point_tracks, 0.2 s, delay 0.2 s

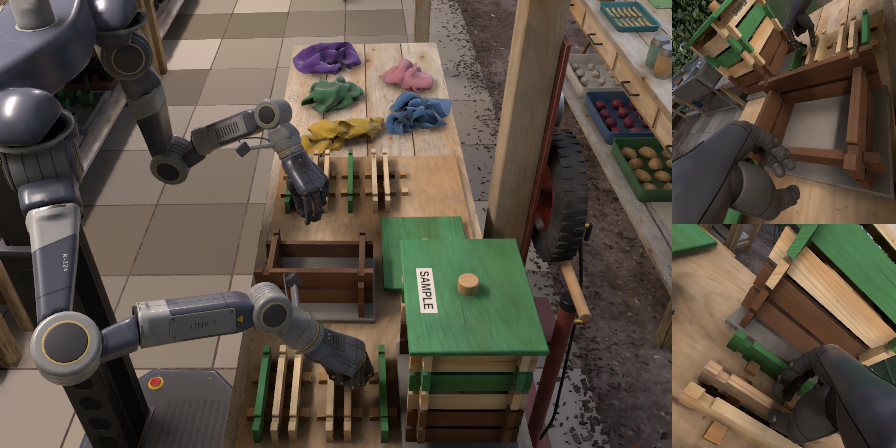R 19 281 1162, 7 78 63, 100 -4 -6, 15, tips 15 32 125, 24 62 125, 7 62 125, -10 40 66, -21 39 60. L -67 -20 1443, 7 81 59, -59 -44 68, 15, tips 15 -32 125, 23 -62 125, 6 -62 125, -10 -41 66, -21 -39 59. Base. Camera 1025, -3 -77 -63
0: (341.5, 333.3, 1.087)
1: (336.1, 377.6, 1.163)
2: (355.2, 377.2, 1.161)
3: (0.015, 0.032, 0.125)
4: (0.024, 0.062, 0.125)
5: (0.007, 0.062, 0.125)
6: (-0.010, 0.040, 0.066)
7: (-0.021, 0.039, 0.060)
10: (299.7, 168.6, 1.373)
11: (301.0, 210.8, 1.455)
12: (309.8, 217.5, 1.432)
13: (0.015, -0.032, 0.125)
14: (0.023, -0.062, 0.125)
15: (0.006, -0.062, 0.125)
16: (-0.010, -0.041, 0.066)
17: (-0.021, -0.039, 0.059)
base: (0.000, 0.000, 0.000)

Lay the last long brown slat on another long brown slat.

0: (341.5, 333.2, 1.087)
1: (336.1, 377.6, 1.163)
2: (355.2, 377.1, 1.161)
3: (0.015, 0.031, 0.125)
6: (-0.010, 0.040, 0.065)
10: (297.1, 154.7, 1.447)
11: (298.0, 196.1, 1.528)
12: (309.4, 200.1, 1.510)
13: (0.015, -0.032, 0.124)
15: (0.006, -0.061, 0.125)
16: (-0.010, -0.040, 0.066)
